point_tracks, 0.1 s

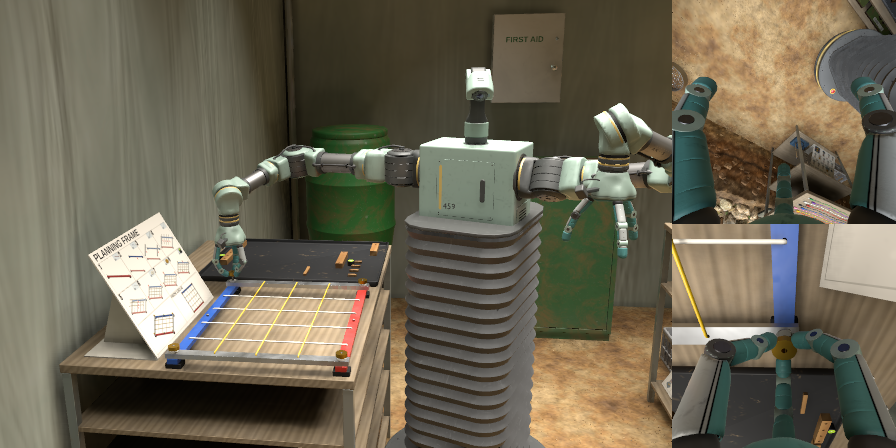R -316 145 2111, 2 97 25, -79 -14 60, 20, tips 0 -17 145, 15 9 145, -17 9 145. L 568 34 1453, 2 97 26, -86 -11 49, 142, tips 0 82 147, 71 -41 147, -71 -41 147. Base. Camera 743, -2 -97 -26
0: (228.9, 232.7, 2.081)
1: (236.0, 271.9, 2.099)
2: (226.7, 269.5, 2.123)
3: (0.000, -0.017, 0.145)
4: (0.015, 0.009, 0.145)
5: (-0.017, 0.009, 0.145)
10: (610.8, 183.1, 1.422)
11: (566.3, 234.6, 1.493)
12: (648.0, 244.3, 1.413)
13: (0.000, 0.082, 0.147)
14: (0.071, -0.041, 0.147)
15: (-0.071, -0.041, 0.147)
base: (0.000, 0.000, 0.000)

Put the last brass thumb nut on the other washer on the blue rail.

0: (229.1, 234.4, 2.082)
1: (235.4, 272.6, 2.110)
2: (227.6, 272.1, 2.116)
3: (-0.001, -0.001, 0.136)
4: (-0.005, -0.001, 0.133)
5: (0.005, -0.004, 0.131)
10: (610.9, 183.1, 1.422)
11: (566.4, 234.6, 1.493)
12: (648.1, 244.3, 1.413)
